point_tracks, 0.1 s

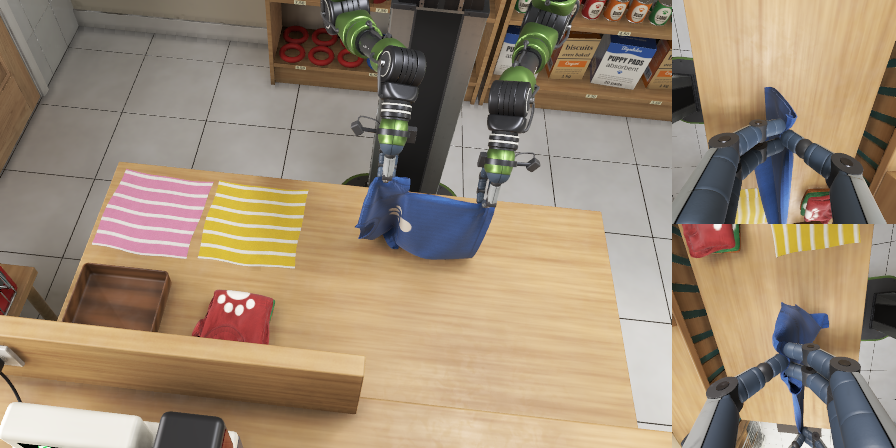R 107 -102 1307, -6 69 72, 11 -72 69, 0, tips 0 -4 141, 12 8 145, -12 7 144. L 331 -50 1356, -6 68 73, -11 72 -68, 0, tips 0 5 141, 12 -7 144, -12 -6 144. Base. Camera 1356, 4 -56 -83
0: (392.3, 130.4, 1.220)
1: (385.1, 178.5, 1.300)
2: (385.6, 172.3, 1.314)
3: (0.000, -0.004, 0.141)
4: (0.012, 0.008, 0.145)
5: (-0.012, 0.007, 0.144)
10: (498.5, 159.5, 1.268)
11: (485.1, 203.6, 1.349)
12: (484.5, 197.3, 1.363)
13: (0.000, 0.005, 0.141)
14: (0.012, -0.007, 0.144)
15: (-0.012, -0.006, 0.144)
base: (0.000, 0.000, 0.000)

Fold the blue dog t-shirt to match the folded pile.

0: (393.2, 125.8, 1.201)
1: (385.8, 175.1, 1.280)
2: (386.3, 168.9, 1.294)
3: (0.000, 0.007, 0.135)
4: (0.012, -0.003, 0.140)
5: (-0.012, -0.003, 0.139)
10: (501.1, 155.5, 1.248)
11: (487.6, 200.8, 1.328)
12: (487.1, 194.4, 1.342)
13: (0.000, -0.007, 0.135)
14: (0.012, 0.004, 0.139)
15: (-0.012, 0.005, 0.139)
